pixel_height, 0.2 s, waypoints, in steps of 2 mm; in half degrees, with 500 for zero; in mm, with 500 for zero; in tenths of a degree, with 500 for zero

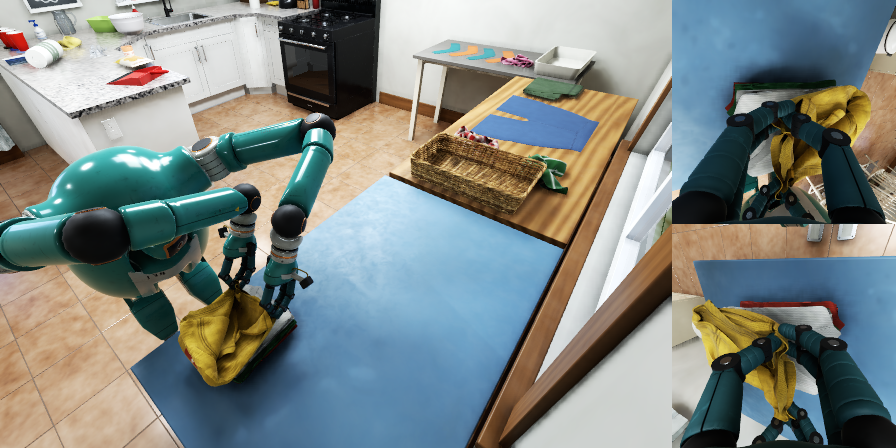R -278 677 540, -23 92 -32, 55 39 74, 0, tips 0 -10 145, 12 2 146, -12 4 147. L -164 675 454, -22 92 -32, -55 -39 -74, 0, tips 0 5 145, 12 4 144, -12 -7 148. Base. Camera 1574, -2 66 75, 100 3 0

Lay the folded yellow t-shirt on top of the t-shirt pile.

R238283443499500502500t500525485i500482490m500479488 L277310444499500502500t500476485i500515491m500523488 B500500500
